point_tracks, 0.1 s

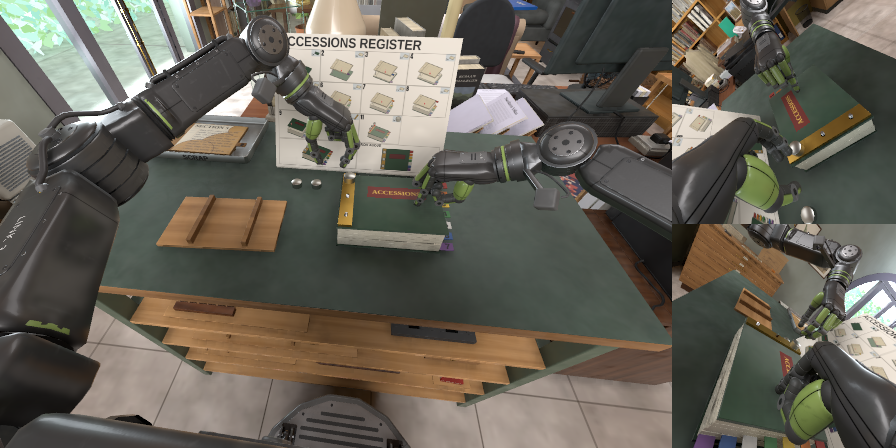R 171 -43 526, -34 53 78, -88 -46 -7, 0, tips 21 44 80, 16 53 126, 6 44 75, -10 40 66, -20 34 61. L -9 -134 551, 0 66 75, -100 -4 4, 34, tips 15 -23 124, 24 -71 126, 6 -71 125, -10 -40 66, -22 -40 59. Base. Head 7 49. Camera 436, 0 -66 -75
0: (465.1, 157.3, 0.433)
1: (425.8, 203.3, 0.527)
2: (417.1, 198.6, 0.526)
3: (0.021, 0.044, 0.080)
4: (0.016, 0.053, 0.126)
5: (0.006, 0.044, 0.075)
6: (-0.010, 0.040, 0.066)
7: (-0.020, 0.034, 0.061)
10: (329.4, 99.3, 0.460)
11: (317.6, 157.4, 0.552)
12: (343.5, 158.3, 0.549)
13: (0.015, -0.023, 0.124)
14: (0.024, -0.071, 0.126)
15: (0.006, -0.071, 0.125)
16: (-0.010, -0.040, 0.066)
17: (-0.022, -0.040, 0.059)
base: (0.000, 0.000, 0.000)
head: (0.120, 0.852)

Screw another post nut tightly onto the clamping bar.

0: (462.6, 162.1, 0.440)
1: (425.2, 207.4, 0.534)
2: (416.5, 202.8, 0.533)
4: (0.017, 0.048, 0.125)
5: (0.006, 0.043, 0.074)
10: (315.8, 104.6, 0.482)
11: (306.7, 162.1, 0.568)
12: (331.1, 158.0, 0.577)
14: (0.024, -0.072, 0.125)
15: (0.006, -0.072, 0.125)
17: (-0.021, -0.039, 0.059)
